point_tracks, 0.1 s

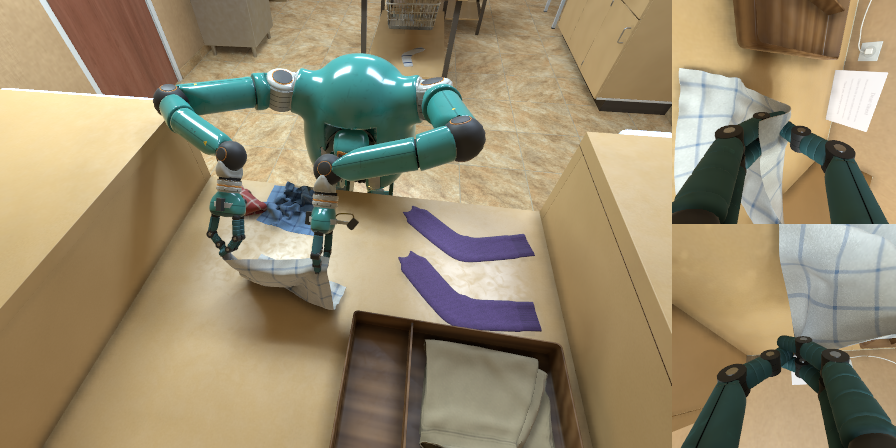R -279 66 872, -11 99 11, 98 13 -17, 0, tips 0 1 141, 12 1 144, -12 0 144. L -43 106 831, -11 99 9, -18 7 -98, 0, tips 0 2 141, 12 -4 144, -12 -5 145. Base. Camera 878, -5 -64 -77
0: (227.1, 201.7, 0.859)
1: (219.7, 248.9, 0.874)
2: (227.1, 250.0, 0.871)
3: (0.000, 0.001, 0.141)
4: (0.012, 0.001, 0.144)
5: (-0.012, 0.000, 0.144)
10: (322.4, 217.5, 0.820)
11: (315.9, 268.2, 0.822)
12: (317.9, 266.6, 0.841)
13: (0.000, 0.002, 0.141)
14: (0.012, -0.004, 0.144)
15: (-0.012, -0.005, 0.145)
base: (0.000, 0.000, 0.000)

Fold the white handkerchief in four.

0: (226.6, 208.1, 0.861)
1: (219.2, 255.1, 0.875)
2: (226.6, 256.3, 0.872)
3: (0.000, 0.014, 0.133)
4: (0.012, -0.011, 0.138)
5: (-0.012, -0.010, 0.138)
10: (321.7, 224.2, 0.822)
11: (315.2, 274.8, 0.823)
12: (317.2, 273.0, 0.843)
13: (0.000, -0.010, 0.134)
14: (0.012, 0.008, 0.138)
15: (-0.012, 0.008, 0.138)
